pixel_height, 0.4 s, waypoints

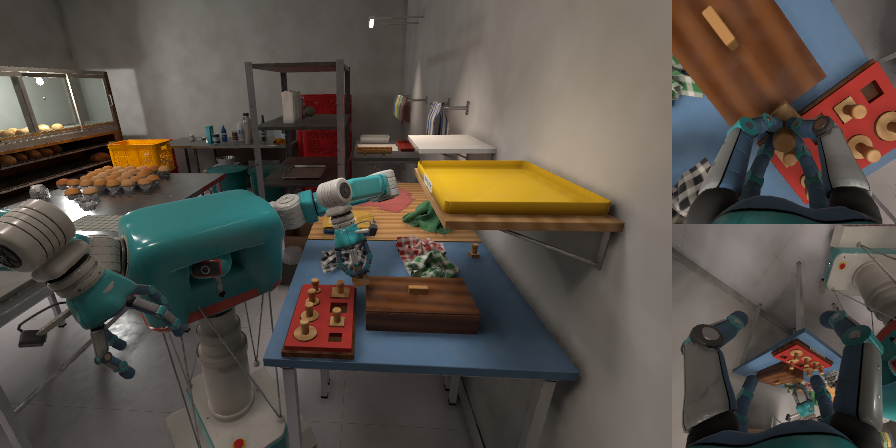R -300 357 427, 37 91 21, 6 -24 97, 100, tips 0 -57 123, 56 0 123, 0 56 123, -56 0 123. L 52 452 782, 28 93 -23, 3 -24 -97, 12, tips 0 12 122, 11 0 122, 0 -14 123, -15 0 122. Base. Camera 567, -1 38 93, 100 2 0

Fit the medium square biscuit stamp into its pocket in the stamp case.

R146336210500500500501t500500500i500500500m500500500r500500500 L341281100518514520488t499490494i487498492m496521487r520498489
